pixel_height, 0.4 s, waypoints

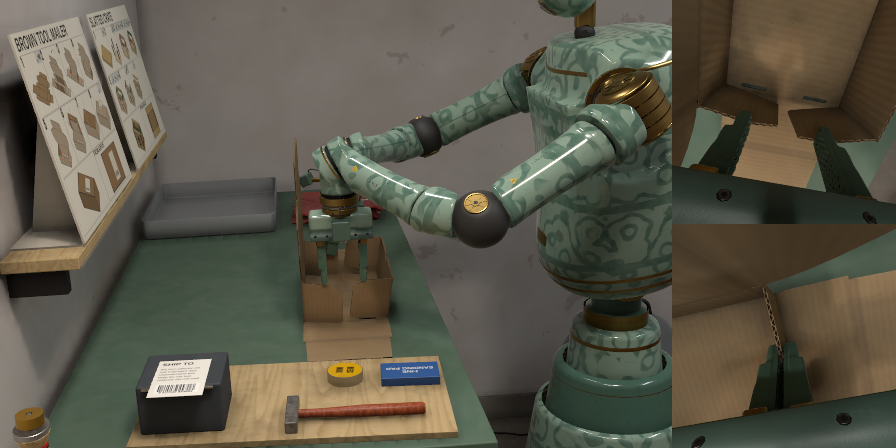R -38 582 1822, -26 97 3, -3 -4 100, 3. L -13 549 1556, 1 100 0, 100 -1 2, 59. Base. Camera 641, -1 28 96, 100 5 0

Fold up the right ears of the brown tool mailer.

R331250056501500499501 L341278086500500501500 B500500500
